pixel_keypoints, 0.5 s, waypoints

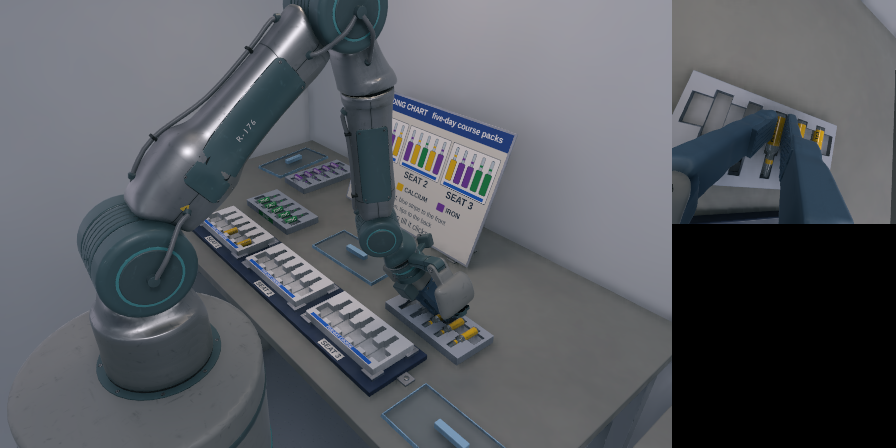R 214 169 1051, 57 65 50, 56 14 -82, 10. Base. Camera 718, -1 -86 -52

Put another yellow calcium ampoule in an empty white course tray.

R578567496604620494613625498 B500500500
